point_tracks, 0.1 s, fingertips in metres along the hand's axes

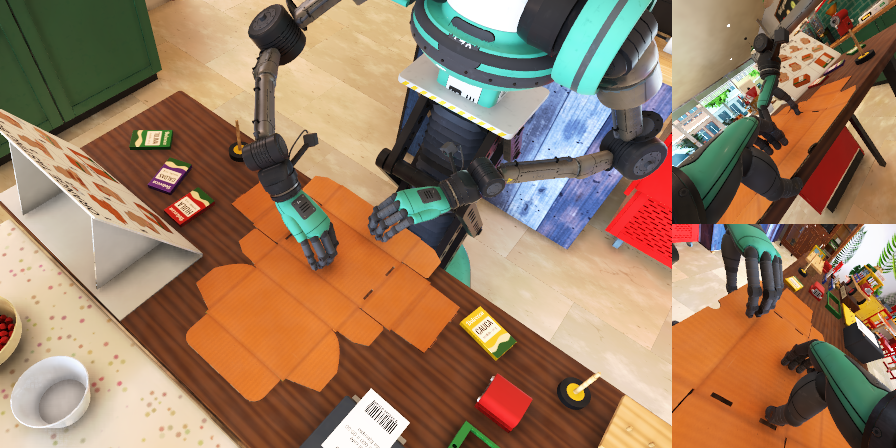R -47 40 1023, -7 60 80, 76 54 -34, 66, tips 15 5 124, 21 87 126, 4 87 125, -13 88 121, -28 90 109. L 102 7 1053, -52 62 58, 80 12 60, 53, tips 17 -11 124, 21 -78 125, 4 -79 125, -13 -76 122, -28 -78 109. Base. Camera 1750, 6 -60 -80
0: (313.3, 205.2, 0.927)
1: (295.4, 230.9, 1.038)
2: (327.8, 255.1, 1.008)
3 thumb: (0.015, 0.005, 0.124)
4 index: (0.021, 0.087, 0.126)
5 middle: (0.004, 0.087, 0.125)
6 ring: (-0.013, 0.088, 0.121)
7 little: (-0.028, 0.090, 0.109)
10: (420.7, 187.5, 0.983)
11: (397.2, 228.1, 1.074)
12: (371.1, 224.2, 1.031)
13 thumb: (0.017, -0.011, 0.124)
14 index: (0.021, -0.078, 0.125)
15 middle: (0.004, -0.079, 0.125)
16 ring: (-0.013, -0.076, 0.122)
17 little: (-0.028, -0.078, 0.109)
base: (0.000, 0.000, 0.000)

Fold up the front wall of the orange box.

0: (314.2, 211.0, 0.937)
1: (293.9, 232.9, 1.050)
2: (328.2, 259.7, 1.020)
4 index: (0.021, 0.093, 0.126)
5 middle: (0.003, 0.093, 0.127)
10: (417.4, 180.2, 0.959)
11: (389.5, 223.7, 1.037)
12: (378.6, 224.0, 1.016)
13 thumb: (0.018, -0.045, 0.117)
14 index: (0.021, -0.065, 0.123)
15 middle: (0.004, -0.072, 0.123)
16 ring: (-0.013, -0.075, 0.122)
17 little: (-0.028, -0.076, 0.109)
